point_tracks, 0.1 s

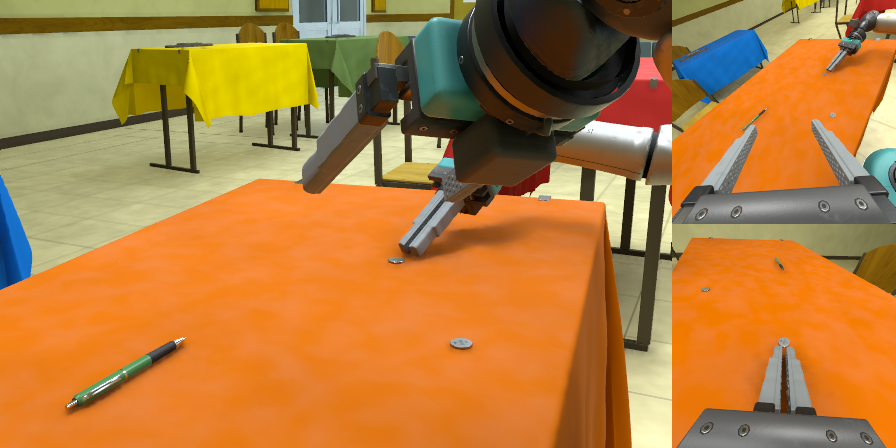R 95 24 926, -60 67 -44, -70 -18 69, 6. L 32 -27 449, -34 30 89, 94 5 34, 80. Camera 284, -1 -96 -26
0: (464.6, 179.3, 0.979)
1: (421.0, 245.0, 0.918)
2: (404.8, 240.8, 0.935)
10: (497.9, 83.4, 0.342)
11: (464.4, 182.5, 0.466)
12: (309.6, 171.3, 0.432)

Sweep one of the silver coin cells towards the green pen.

0: (458.6, 181.1, 0.969)
1: (414.2, 247.7, 0.907)
2: (396.7, 243.1, 0.926)
10: (498.0, 82.9, 0.342)
11: (464.4, 182.2, 0.466)
12: (309.7, 170.8, 0.432)
